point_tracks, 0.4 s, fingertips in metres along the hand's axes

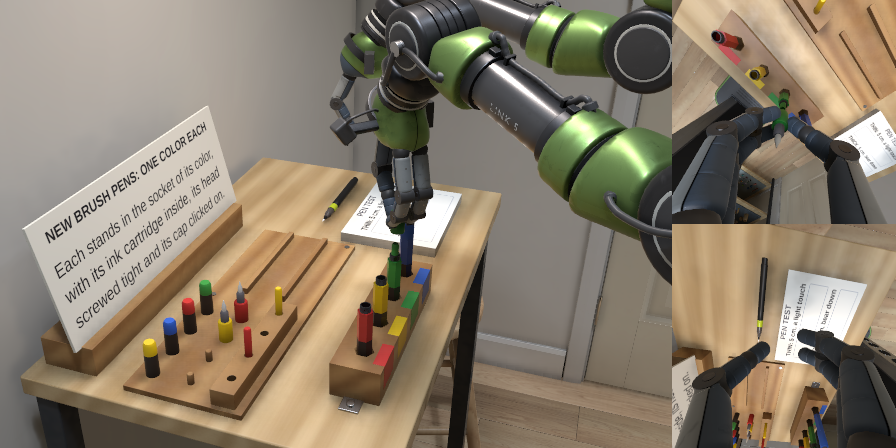R 51 -152 1231, -1 88 47, 100 5 -7, 30, tips 0 -24 145, 12 23 147, -12 23 146. L 73 -16 936, 1 90 45, -38 -41 83, 6, tips 0 11 145, 12 -12 146, -12 -13 146. Base. Camera 585, 1 -88 -47
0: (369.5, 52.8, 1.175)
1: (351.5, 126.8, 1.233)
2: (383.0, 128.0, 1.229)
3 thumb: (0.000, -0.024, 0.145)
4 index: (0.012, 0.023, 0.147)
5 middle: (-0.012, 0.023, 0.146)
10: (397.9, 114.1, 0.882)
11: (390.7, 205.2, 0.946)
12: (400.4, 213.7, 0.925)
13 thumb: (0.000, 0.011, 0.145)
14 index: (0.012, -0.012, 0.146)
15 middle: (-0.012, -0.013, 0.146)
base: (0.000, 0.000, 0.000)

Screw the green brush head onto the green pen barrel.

0: (369.5, 52.7, 1.175)
1: (351.5, 126.8, 1.232)
2: (383.1, 128.0, 1.229)
10: (394.2, 131.7, 0.895)
11: (389.8, 221.9, 0.956)
12: (397.1, 228.4, 0.939)
13 thumb: (0.000, 0.001, 0.141)
14 index: (0.012, -0.003, 0.143)
15 middle: (-0.012, -0.005, 0.143)
